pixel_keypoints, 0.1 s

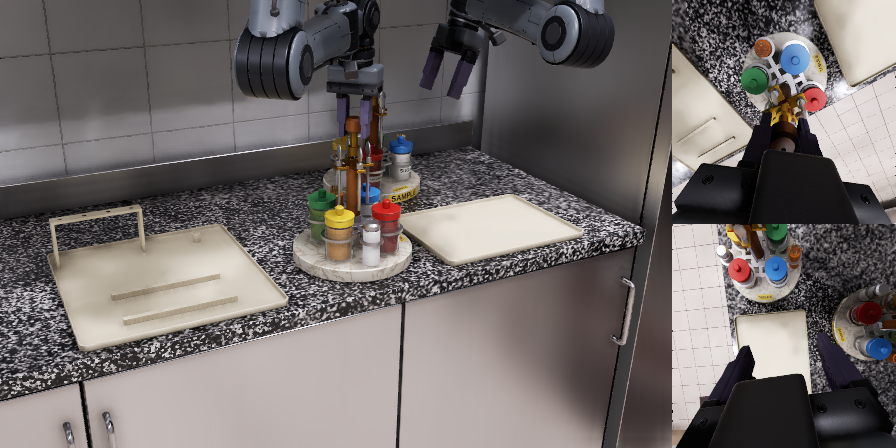R 212 -276 1599, -32 93 19, -52 -34 79, 80. L 34 -176 1478, -1 92 39, 95 12 -27, 31. Base. Camera 1522, 1 -92 -39

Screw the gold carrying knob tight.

R624210500 L518263500525362496509356504 B500500500
